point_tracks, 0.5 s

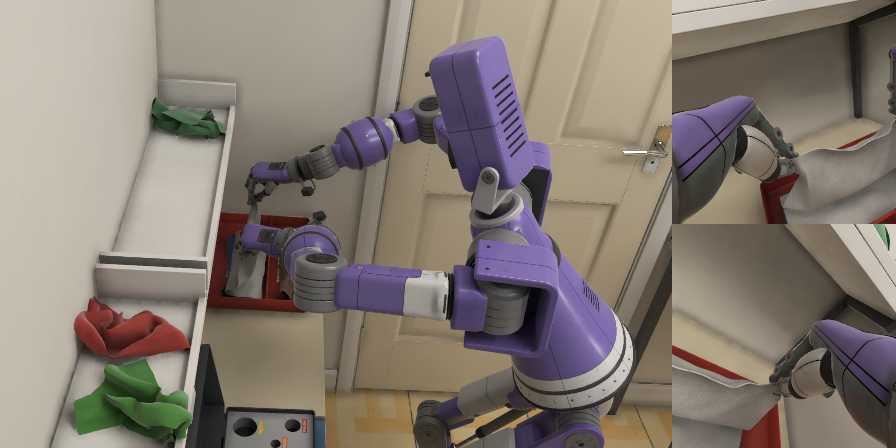R -208 -63 2001, -41 63 65, -88 -45 -12, 0, tips 16 43 125, 25 51 126, 5 45 125, -10 43 55. L -204 59 1845, -37 40 84, 89 40 20, 0, tips 15 -39 125, 25 -47 125, 3 -45 125, -10 -43 56. Base. Camera 1305, 9 -80 -59
0: (269.9, 165.7, 1.923)
1: (256.4, 199.8, 2.002)
2: (249.3, 196.2, 2.000)
3: (0.016, 0.043, 0.125)
4: (0.025, 0.051, 0.126)
5: (0.005, 0.045, 0.125)
6: (-0.010, 0.043, 0.055)
10: (262.7, 228.0, 1.745)
11: (251.5, 250.1, 1.847)
12: (243.6, 246.7, 1.843)
13: (0.015, -0.039, 0.125)
14: (0.025, -0.047, 0.125)
15: (0.003, -0.045, 0.125)
16: (-0.010, -0.043, 0.056)
base: (0.000, 0.000, 0.000)

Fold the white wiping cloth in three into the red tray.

0: (273.9, 169.3, 1.930)
1: (263.0, 204.1, 2.010)
2: (255.8, 200.9, 2.009)
3: (0.017, 0.063, 0.117)
4: (0.021, 0.040, 0.122)
5: (0.005, 0.038, 0.120)
6: (-0.010, 0.042, 0.056)
10: (267.4, 230.2, 1.753)
11: (258.4, 254.1, 1.855)
12: (250.4, 251.1, 1.852)
13: (0.017, -0.059, 0.117)
14: (0.021, -0.040, 0.121)
15: (0.005, -0.039, 0.121)
16: (-0.010, -0.042, 0.056)
